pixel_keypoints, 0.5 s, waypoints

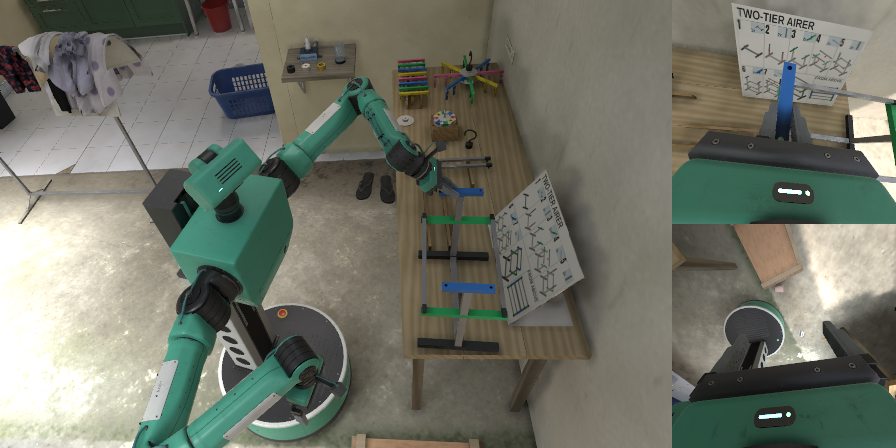R -57 412 1098, 11 65 75, -31 74 -60, 110. L 355 -99 1378, 81 45 37, -12 75 -64, 19. Base. Camera 1340, -11 -65 -75

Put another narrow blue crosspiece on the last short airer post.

R467724500 L587421500617460496616440505 B500500500
